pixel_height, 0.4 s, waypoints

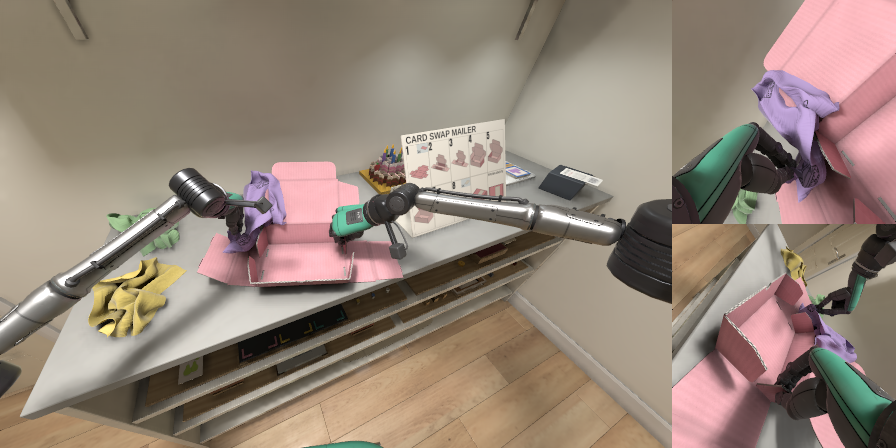R 30 436 436, -3 90 43, -100 -1 -5, 0, tips 13 40 124, 23 51 124, 6 51 124, -10 43 56, -22 42 51. L -254 394 430, -20 98 6, 5 7 -100, 0, tips 14 -40 124, 24 -48 125, 6 -48 126, -10 -43 56, -22 -42 51. Base. Head -6 33. Camera 489, 1 66 75, 100 -1 0

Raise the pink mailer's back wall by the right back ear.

R344241042498500499500t506539477i496483491m499482490r500500500l500500500 L233225101499500500500t507458475i492520489m497522485r500500500l501501501 E501500
